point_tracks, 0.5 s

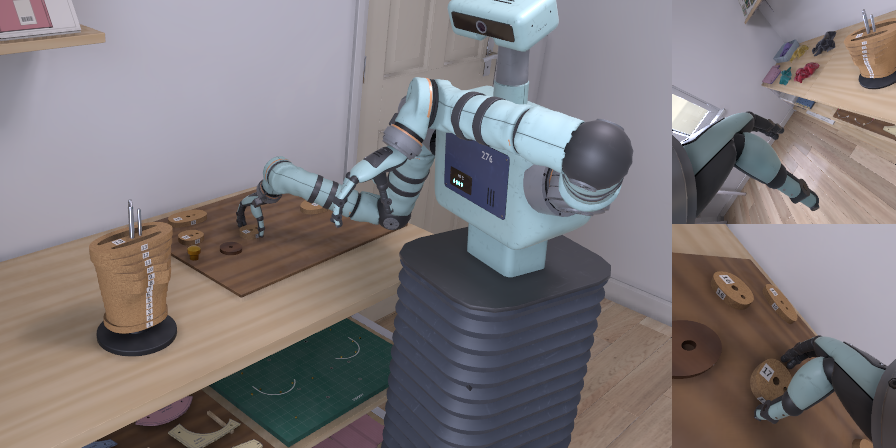R -220 10 2016, -6 90 43, -71 -34 61, 65, tips 13 0 105, 18 78 106, 3 78 105. L 43 -17 1248, -6 90 42, 86 -17 48, 81, tips 13 10 103, 18 -89 104, 3 -90 105. Base. Camera 1668, 6 -90 -42
0: (250.5, 184.1, 1.964)
1: (260.9, 232.6, 1.990)
2: (239.6, 221.3, 2.042)
3: (0.013, 0.000, 0.105)
4: (0.018, 0.078, 0.106)
5: (0.003, 0.078, 0.105)
10: (368.1, 141.3, 1.197)
11: (388.1, 207.4, 1.272)
12: (335.0, 217.4, 1.224)
13: (0.013, 0.010, 0.103)
14: (0.018, -0.089, 0.104)
15: (0.003, -0.090, 0.105)
base: (0.000, 0.000, 0.000)

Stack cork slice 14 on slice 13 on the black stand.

0: (264.9, 161.3, 1.979)
1: (275.5, 211.1, 1.997)
2: (250.1, 198.5, 2.058)
3: (0.013, -0.008, 0.104)
4: (0.018, 0.086, 0.105)
5: (0.003, 0.087, 0.105)
10: (368.1, 141.4, 1.197)
11: (388.0, 207.5, 1.272)
12: (335.0, 217.4, 1.224)
